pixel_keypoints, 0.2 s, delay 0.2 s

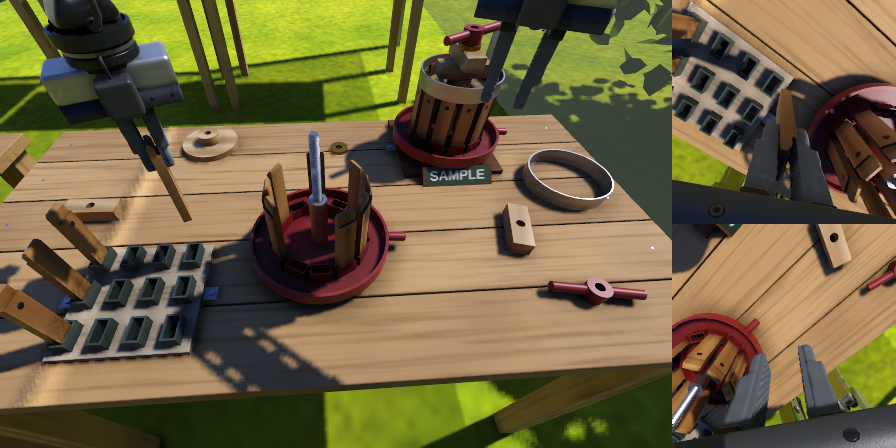R 194 -151 365, 0 66 75, 90 33 -29, 25. L -227 -84 405, 0 66 75, 89 -34 30, 11. Base. Head -3 49. Camera 465, 0 -65 -76

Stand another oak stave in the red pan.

R723120500 L328135445375306457361315459 B500500500 E499500
